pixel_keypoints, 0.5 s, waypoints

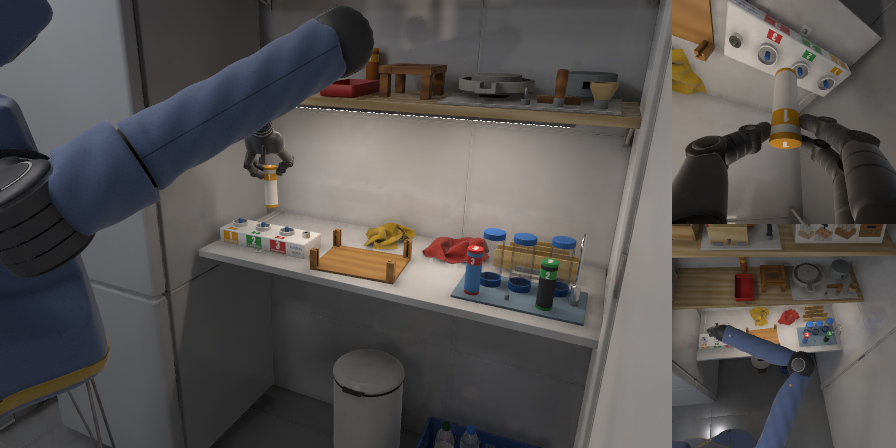R -198 -162 1610, 2 51 86, -100 -3 4, 30, tips 0 -26 175, 15 28 177, -15 26 177. Base. Camera 652, 0 -94 -34

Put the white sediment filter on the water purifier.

R401389542412425540401424539t500535483i500467486m500471489 B500500500
